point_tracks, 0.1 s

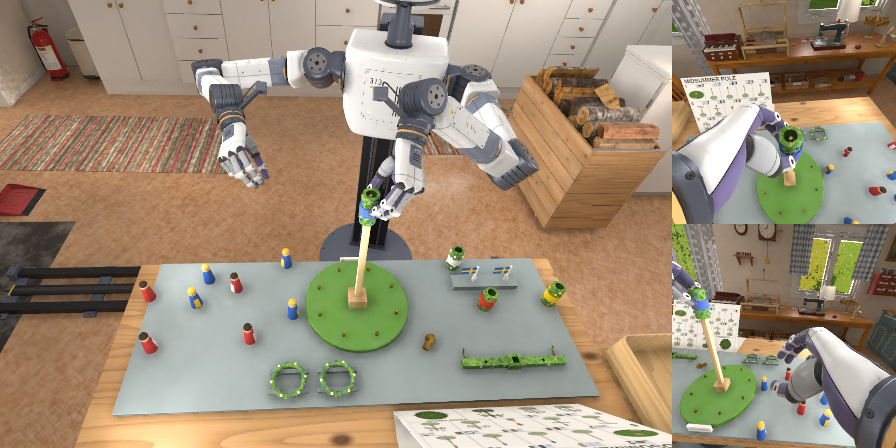R -175 -108 889, 51 81 28, -18 42 -89, 36, tips 15 21 125, 23 72 126, 6 73 126, -10 40 66, -21 39 60. L 74 -38 752, -56 66 50, -28 -72 64, 26, tips 16 -25 124, 25 -67 126, 6 -64 125, -10 -42 56, -22 -42 51. Base. Camera 891, 4 -69 -72
0: (229.4, 130.8, 0.856)
1: (263.8, 172.8, 0.914)
2: (255.3, 180.3, 0.864)
3: (0.015, 0.021, 0.125)
4: (0.023, 0.072, 0.126)
5: (0.006, 0.073, 0.126)
6: (-0.010, 0.040, 0.066)
7: (-0.021, 0.039, 0.060)
10: (413.2, 158.2, 0.693)
11: (368.9, 196.0, 0.767)
12: (377.0, 212.1, 0.738)
13: (0.016, -0.025, 0.124)
14: (0.025, -0.067, 0.126)
15: (0.006, -0.064, 0.125)
16: (-0.010, -0.042, 0.056)
17: (-0.022, -0.042, 0.051)
base: (0.000, 0.000, 0.000)

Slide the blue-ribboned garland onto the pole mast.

0: (229.5, 131.1, 0.856)
1: (264.0, 173.0, 0.915)
2: (255.4, 180.6, 0.865)
5: (0.007, 0.073, 0.125)
6: (-0.010, 0.040, 0.065)
10: (407.4, 183.6, 0.736)
11: (367.2, 219.5, 0.806)
12: (372.2, 230.3, 0.786)
13: (0.018, -0.039, 0.121)
14: (0.023, -0.058, 0.123)
15: (0.006, -0.060, 0.123)
16: (-0.011, -0.042, 0.057)
17: (-0.021, -0.042, 0.051)
